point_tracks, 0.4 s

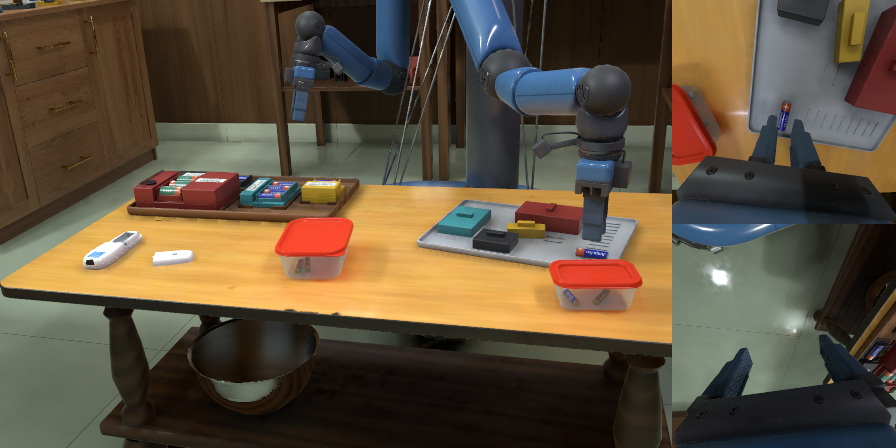R -99 -281 1877, -15 97 19, 12 21 -97, 94. L 413 9 1164, 6 93 36, 49 -34 80, 22. Base. Camera 505, -6 -93 -36
0: (303.3, 66.9, 1.854)
1: (295.2, 112.5, 1.932)
2: (298.3, 115.5, 1.822)
10: (598.3, 156.2, 1.120)
11: (595.9, 224.0, 1.180)
12: (590.4, 233.2, 1.147)
base: (0.000, 0.000, 0.000)

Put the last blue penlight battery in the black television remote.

0: (303.2, 66.9, 1.854)
1: (295.1, 112.5, 1.932)
2: (298.2, 115.5, 1.822)
10: (594.9, 176.6, 1.133)
11: (593.2, 242.9, 1.192)
12: (587.1, 252.3, 1.159)
base: (0.000, 0.000, -0.001)
